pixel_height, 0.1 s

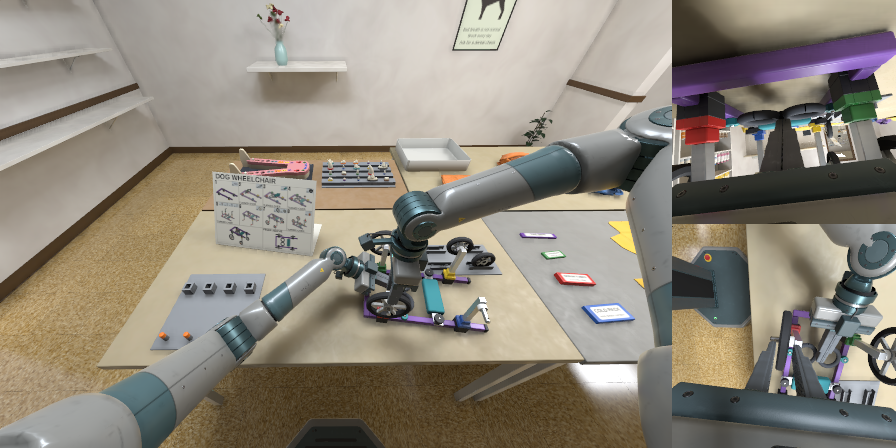R 143 517 297, 0 100 -1, 12 0 99, 27. L 217 666 403, 88 46 -11, 12 -1 99, 0. Base. Head 0 43. Camera 710, 0 68 73, 100 0 0

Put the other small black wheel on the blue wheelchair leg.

R398283230500500500509 L400288038500500502505 B500500500
